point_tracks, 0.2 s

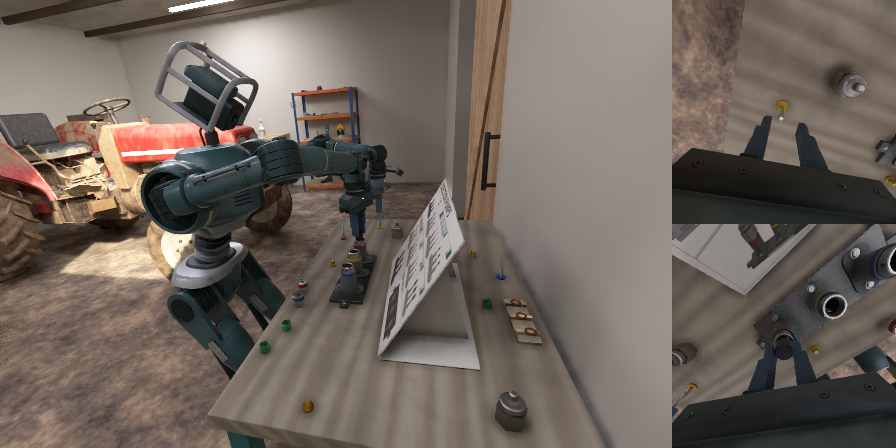R 70 21 1003, 10 93 36, -64 33 -69, 23. L 169 -64 1278, 9 93 35, -18 36 -92, 35. Base. Camera 495, -9 -93 -35
0: (354.8, 192.1, 0.960)
1: (361.8, 227.3, 1.017)
2: (353.5, 232.1, 0.988)
10: (376.7, 176.5, 1.236)
11: (377.7, 208.8, 1.252)
12: (378.5, 204.4, 1.303)
base: (0.000, 0.000, 0.000)

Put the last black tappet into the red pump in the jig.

0: (354.9, 194.2, 0.961)
1: (361.5, 229.4, 1.017)
2: (354.0, 233.9, 0.990)
